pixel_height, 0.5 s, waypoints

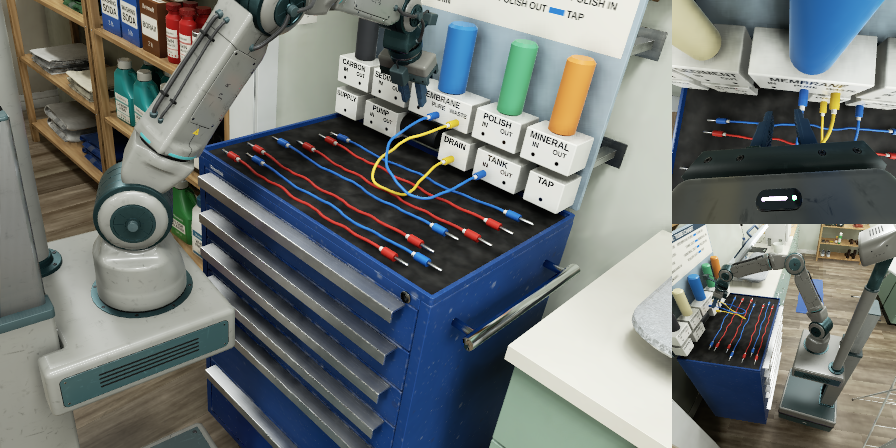R 203 425 1263, 30 86 40, 81 0 -59, 29. Base. Camera 588, 4 51 86, 100 -8 0

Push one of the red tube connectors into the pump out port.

R377107122500431500500 B500500500
